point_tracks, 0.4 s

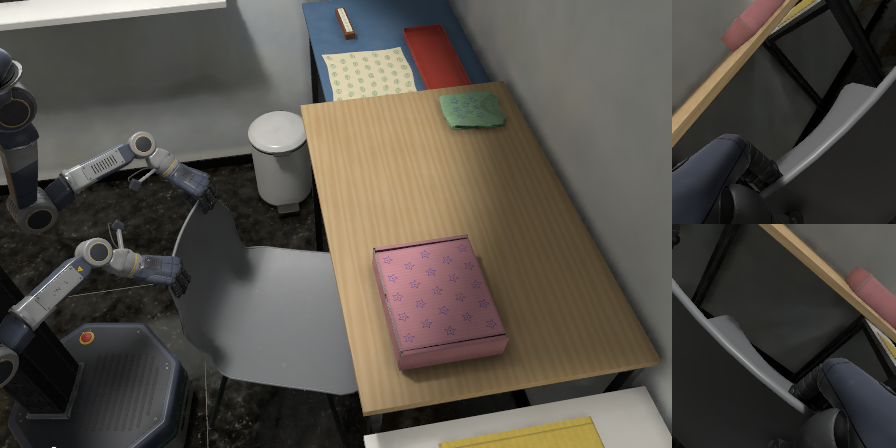R -395 150 1487, 20 59 78, 97 -23 -7, 3, tips 13 29 124, 21 47 123, 4 47 123, -12 48 120, -27 49 108. L -363 -41 1625, 21 63 75, -91 -17 39, 3, tips 16 -33 124, 20 -50 124, 4 -51 124, -13 -52 121, -27 -52 109. Base. Camera 1996, -1 -63 -78
0: (157.8, 256.6, 1.393)
1: (174.2, 283.5, 1.488)
2: (182.8, 281.5, 1.486)
3: (0.013, 0.029, 0.124)
4: (0.021, 0.047, 0.123)
5: (0.004, 0.047, 0.123)
6: (-0.012, 0.048, 0.120)
7: (-0.027, 0.049, 0.108)
10: (186.1, 178.0, 1.535)
11: (199.9, 207.4, 1.629)
12: (206.7, 208.7, 1.621)
13: (0.016, -0.033, 0.124)
14: (0.020, -0.050, 0.124)
15: (0.004, -0.051, 0.124)
16: (-0.013, -0.052, 0.121)
17: (-0.027, -0.052, 0.109)
base: (0.000, 0.000, 0.000)

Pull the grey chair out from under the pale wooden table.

0: (157.0, 257.7, 1.399)
1: (174.1, 284.2, 1.494)
2: (181.6, 282.4, 1.493)
3: (0.021, 0.075, 0.102)
4: (0.019, 0.032, 0.115)
5: (0.005, 0.041, 0.119)
6: (-0.012, 0.045, 0.119)
10: (184.5, 179.2, 1.542)
11: (199.1, 208.6, 1.635)
12: (205.0, 209.6, 1.627)
13: (0.021, -0.075, 0.101)
14: (0.019, -0.031, 0.114)
15: (0.005, -0.042, 0.119)
16: (-0.012, -0.048, 0.119)
17: (-0.026, -0.049, 0.108)
base: (0.001, 0.000, -0.001)
